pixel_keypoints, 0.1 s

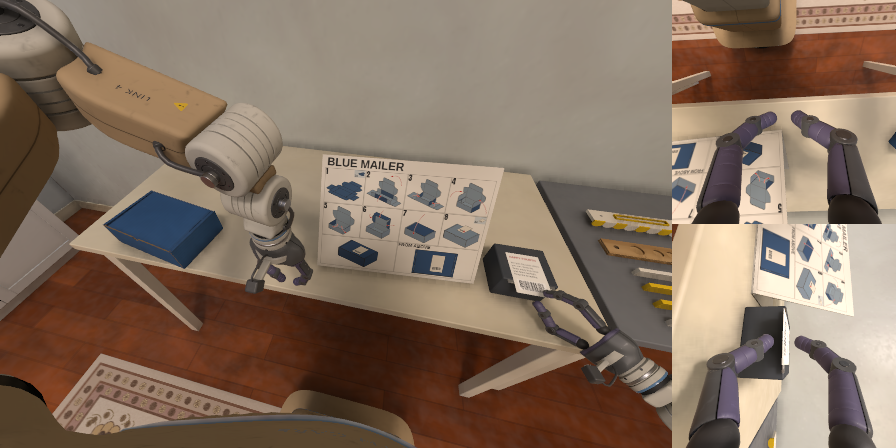R 461 171 546, -47 -58 67, 2 -77 -64, 24, tips 0 -20 146, 0 20 147. L -95 110 503, 2 62 78, -97 -17 16, 16, tips 0 16 146, 0 -16 147. Base. Camera 1377, 0 -68 -74

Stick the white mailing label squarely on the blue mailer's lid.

R764679521697613512705599524t500505500i500496500 L440531500445578499460582501i500500500 B500500500
